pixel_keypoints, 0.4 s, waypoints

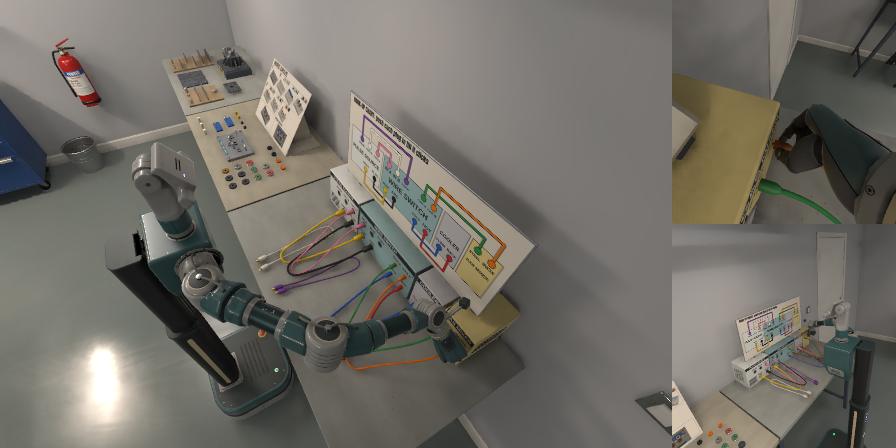R 380 387 992, 34 32 88, 41 79 -45, 0, tips 14 38 123, 15 61 126, 7 45 63, -11 44 56, -22 42 51. Base. Camera 1979, 1 -65 -76

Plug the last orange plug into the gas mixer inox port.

R618680502618676500619681504t503517493i503479492m500500500r500500500l500500499 B500500501
